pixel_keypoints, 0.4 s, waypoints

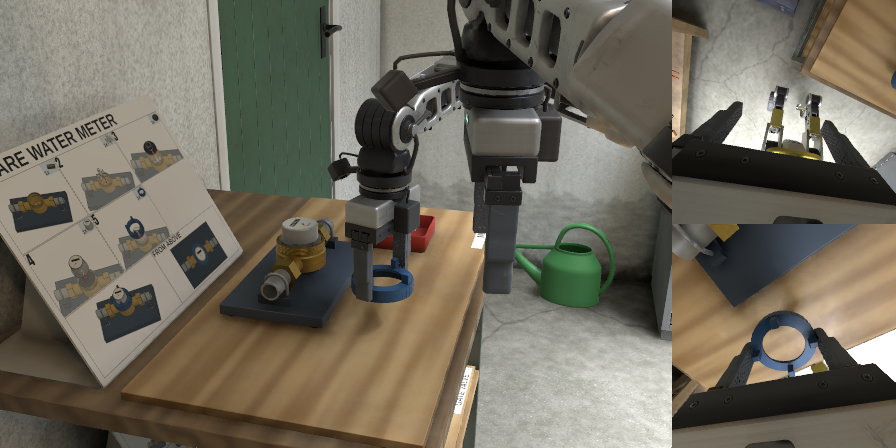R 62 72 1028, 1 93 37, 57 -31 76, 81. L 128 18 637, 1 93 37, 10 -37 92, 110. Base. Camera 526, -1 -93 -37

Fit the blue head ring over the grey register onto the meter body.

R506371531492514531520481528 L662317500 B500500500
